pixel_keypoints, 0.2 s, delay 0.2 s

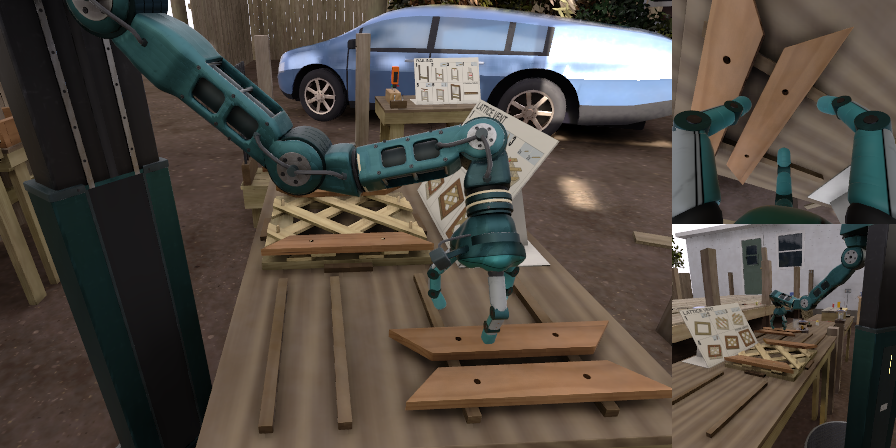R 210 129 628, 1 89 45, -4 -45 89, 87, tips 0 -52 153, 45 26 153, -45 26 153. Base. Camera 1321, -1 -90 -45

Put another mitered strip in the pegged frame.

R647544520649684516624611520t500500500i500500500m500500500 B500500500
